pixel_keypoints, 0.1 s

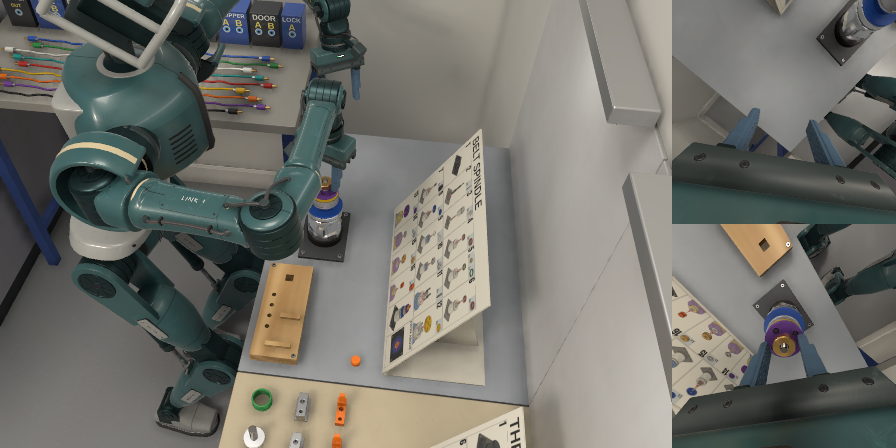R -22 -89 1300, -2 66 75, -86 -39 32, 39. L 10 -289 1467, 9 81 58, -92 28 -26, 66. Base. Camera 1103, 1 -65 -76

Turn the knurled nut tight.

R489366500496438503480428497 L499235500 B500500500
